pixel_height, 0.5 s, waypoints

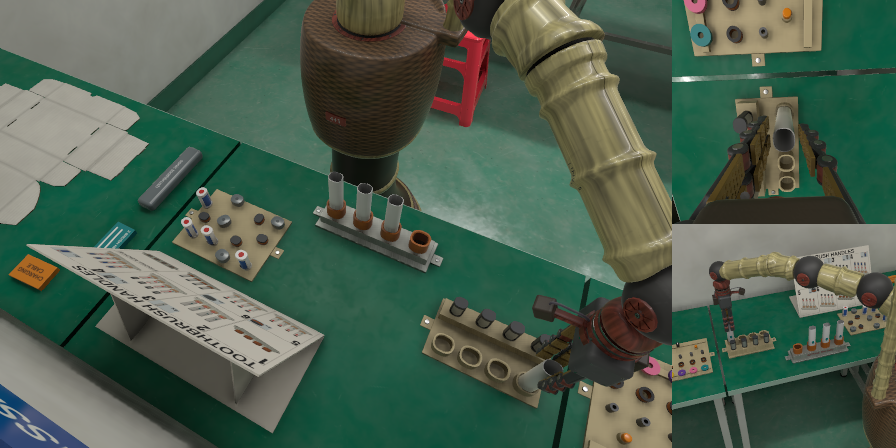R 329 664 157, 0 100 1, -46 1 -89, 38. Base. Camera 787, -1 84 55, 100 2 0

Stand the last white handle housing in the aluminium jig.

R550369121500500500475 B500500500
